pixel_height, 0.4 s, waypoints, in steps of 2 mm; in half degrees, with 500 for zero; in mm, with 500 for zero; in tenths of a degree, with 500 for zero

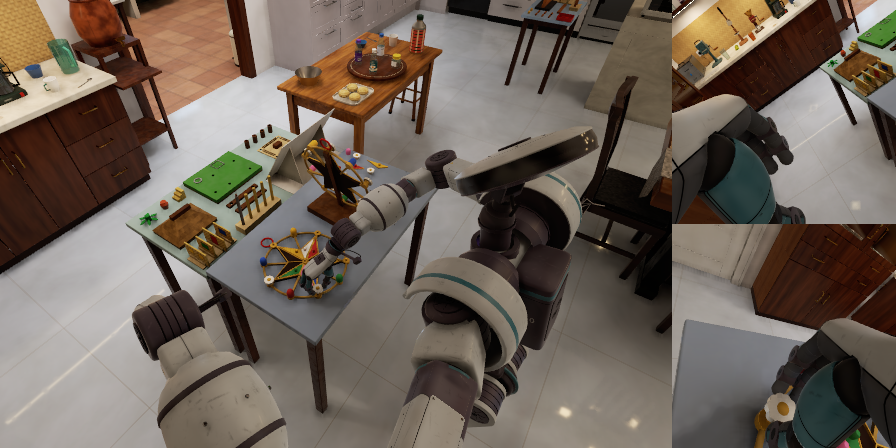R -90 1230 880, -4 100 -1, -92 -4 -40, 29, tips 22 33 153, 34 82 155, 9 81 154. L -346 751 409, -3 100 2, 79 4 -62, 50, tips 21 -23 153, 34 -93 155, 9 -93 155. Base. Camera 2085, -1 71 70, 100 2 0

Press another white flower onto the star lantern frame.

R317287425498500499485t503528491i498484496m499486495 L174339667500500500501t500500500i500500500m500500500 B500500500
